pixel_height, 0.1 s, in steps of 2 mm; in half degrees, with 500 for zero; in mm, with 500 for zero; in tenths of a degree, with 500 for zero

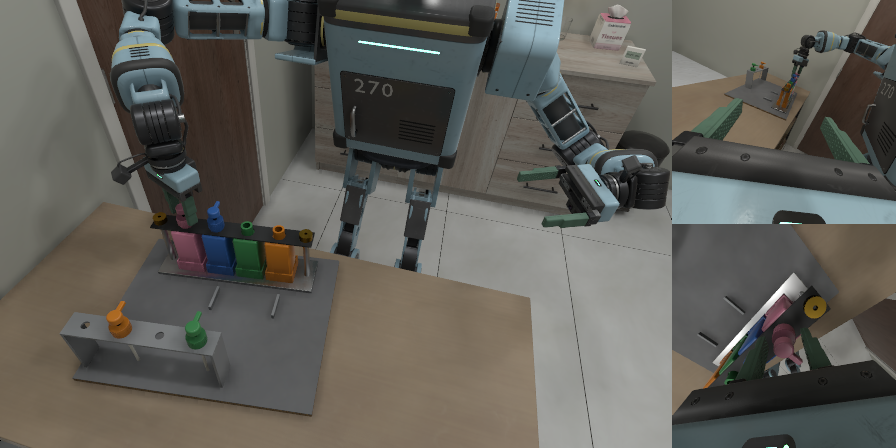R -297 596 657, 0 100 0, -77 0 64, 46. L 389 508 621, -99 7 -9, -9 -8 99, 110. Base. Camera 1560, 2 69 73, 100 -3 0

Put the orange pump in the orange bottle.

R178204495499499500502 L536197526 B500500500
